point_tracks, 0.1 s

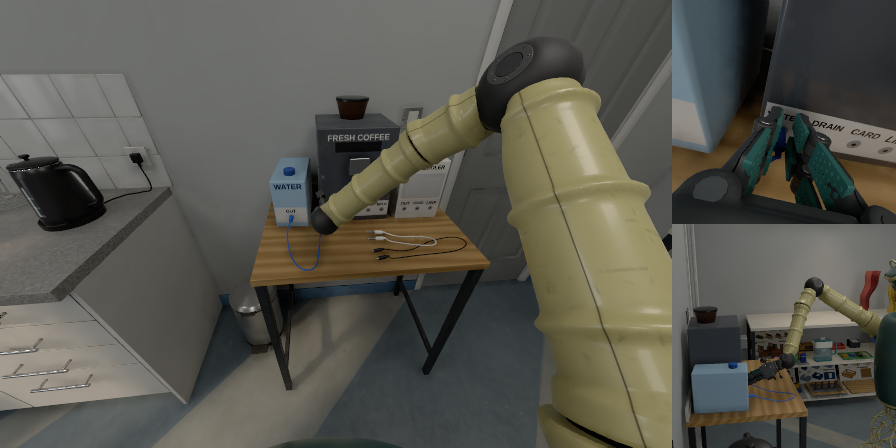R -30 -51 886, 0 -17 98, 100 0 0, 15. Camera 541, 0 -82 -57
0: (326.0, 213.9, 0.768)
1: (322.7, 209.8, 0.886)
2: (331.6, 209.7, 0.886)

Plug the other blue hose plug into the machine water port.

0: (326.0, 213.9, 0.768)
1: (320.8, 209.8, 0.886)
2: (333.6, 209.8, 0.886)
